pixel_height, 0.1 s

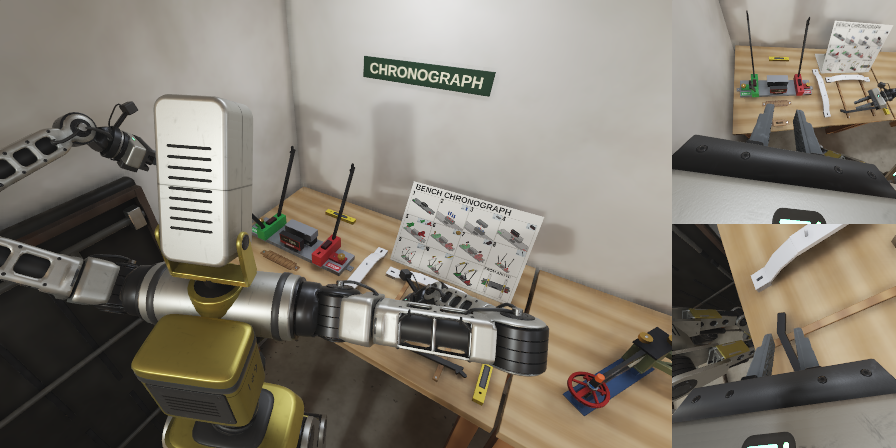R 133 803 607, -54 77 33, 68 17 71, 28. L -408 393 759, 57 64 51, 66 2 -75, 28. Base. Camera 886, -1 61 79, 100 1 0

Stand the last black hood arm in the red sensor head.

R398328070509477487500 L173164493 B500500500
